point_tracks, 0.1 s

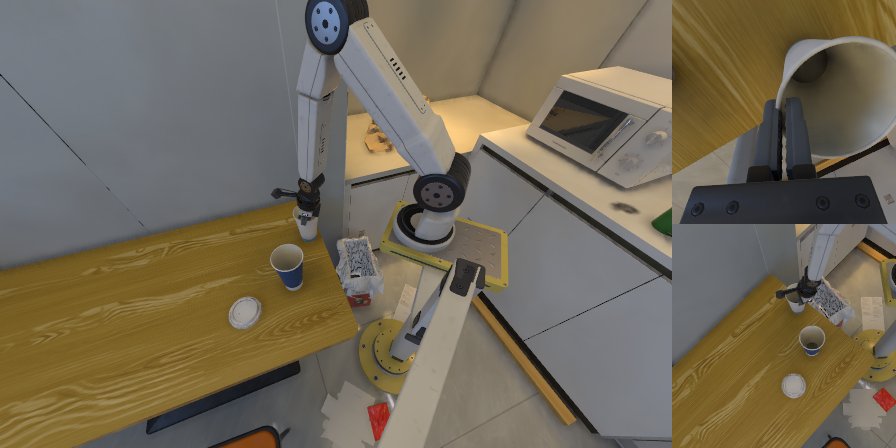R -106 -11 783, -22 55 81, 8 -81 58, 3. Camera 1444, 0 -66 -75
0: (307.5, 196.7, 0.687)
1: (302.7, 222.5, 0.777)
2: (303.8, 216.9, 0.790)

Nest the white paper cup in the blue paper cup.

0: (307.5, 196.6, 0.687)
1: (302.7, 222.0, 0.778)
2: (303.7, 217.2, 0.789)
